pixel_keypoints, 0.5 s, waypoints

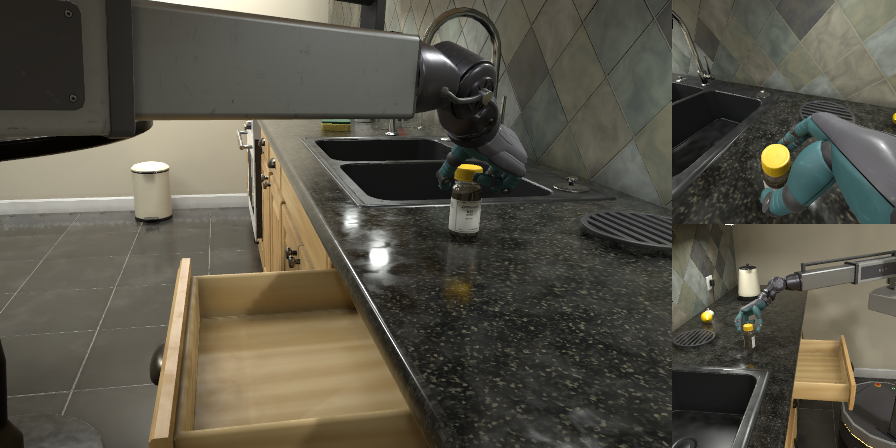R 196 -62 821, -19 58 80, 96 -7 27, 61, tips 15 7 122, 24 79 123, 6 86 123, -9 32 78, -18 32 71. Camera 1165, 2 -95 -30

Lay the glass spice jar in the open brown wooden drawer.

R665367517611455518650451513t500508500i500491500m500490500r500500500l501500500
